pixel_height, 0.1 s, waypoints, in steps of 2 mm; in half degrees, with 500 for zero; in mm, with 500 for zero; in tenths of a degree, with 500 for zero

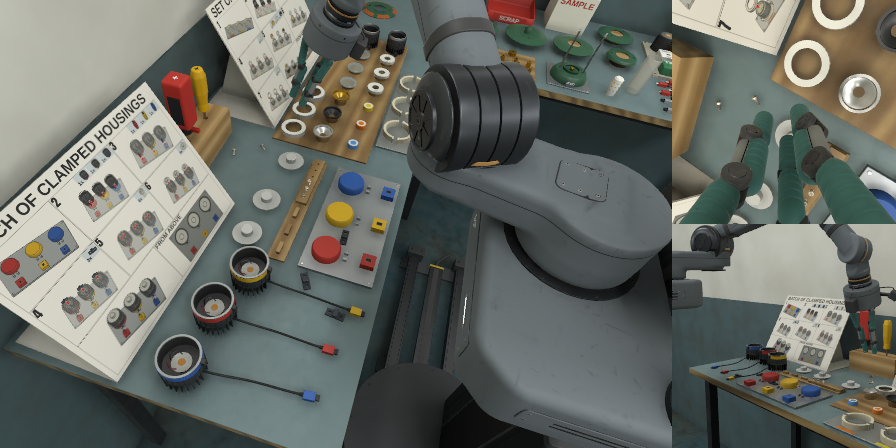R -18 580 818, -31 95 8, 60 14 79, 19. Base. Camera 1521, 8 78 62, 99 -10 0

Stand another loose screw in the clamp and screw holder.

R270101464518452483500
